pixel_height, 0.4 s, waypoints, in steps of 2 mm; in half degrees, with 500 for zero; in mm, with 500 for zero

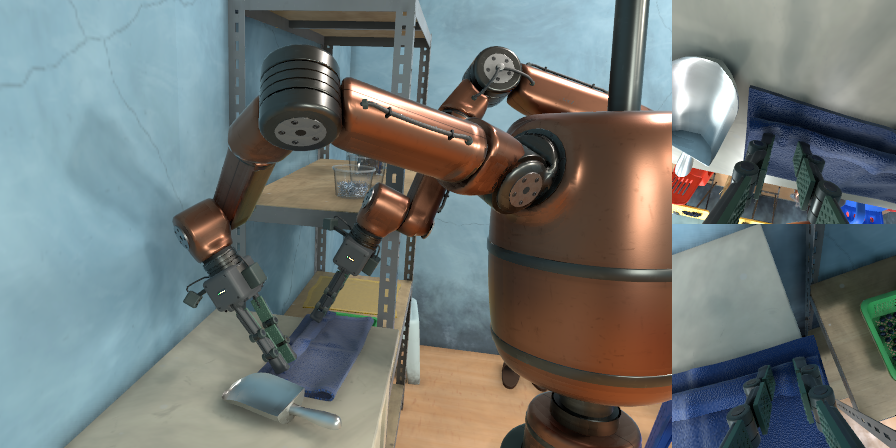R -13 456 1068, -44 89 13, 27 0 96, 25. L -79 456 854, 55 82 -16, 28 0 96, 26. Camera 1296, 1 24 97, 100 -4 0

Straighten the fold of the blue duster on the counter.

R320302427500500500508 L280347427500500500507
